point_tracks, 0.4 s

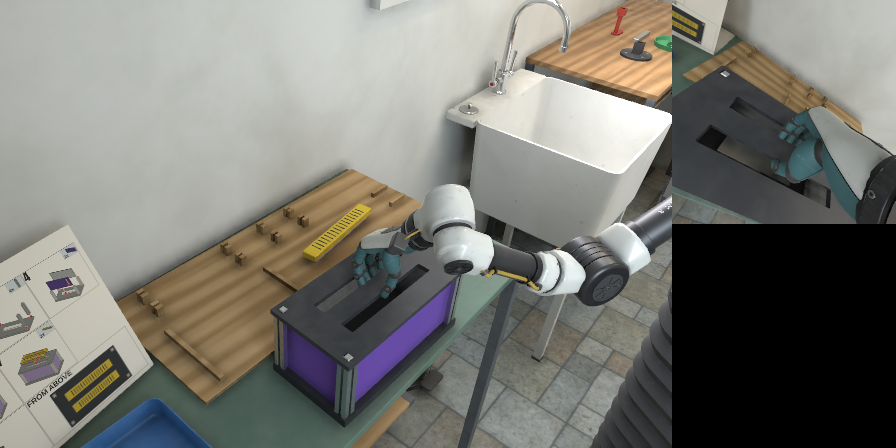R 69 110 1063, -10 85 51, -74 -40 53, 32, tips 14 24 125, 21 71 125, 4 71 125, -13 71 121, -28 69 110. Base. Camera 1742, 4 -80 -60
0: (382.7, 227.4, 1.002)
1: (384.8, 290.8, 1.049)
2: (362.3, 277.5, 1.077)
3: (0.014, 0.024, 0.125)
4: (0.021, 0.071, 0.125)
5: (0.004, 0.071, 0.125)
6: (-0.013, 0.071, 0.121)
7: (-0.028, 0.069, 0.110)
base: (0.000, 0.000, 0.000)

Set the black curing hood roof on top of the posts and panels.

0: (382.8, 227.6, 1.002)
1: (388.5, 293.0, 1.045)
2: (359.2, 275.8, 1.081)
3: (0.015, 0.015, 0.125)
4: (0.021, 0.079, 0.125)
5: (0.004, 0.079, 0.125)
6: (-0.013, 0.078, 0.122)
7: (-0.028, 0.080, 0.110)
